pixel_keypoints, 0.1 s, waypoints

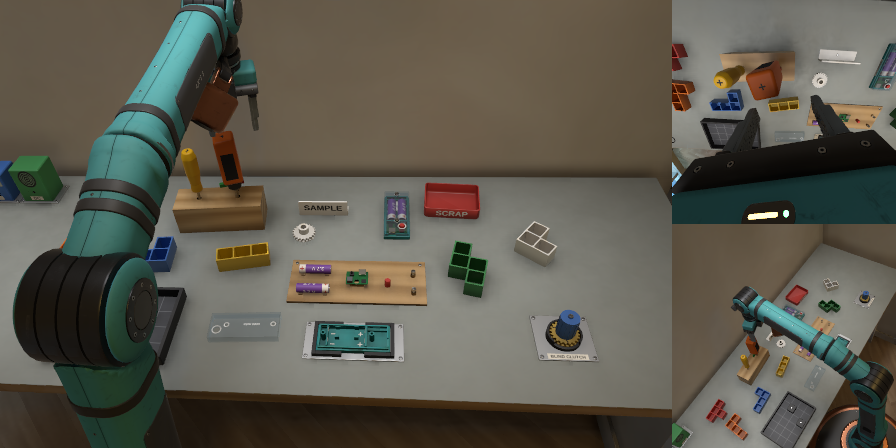R -197 -188 1074, 3 73 68, 98 -17 13, 72. Base. Camera 846, -5 -73 -68

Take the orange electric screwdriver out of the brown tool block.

R371260515360351514407339515 B500499500
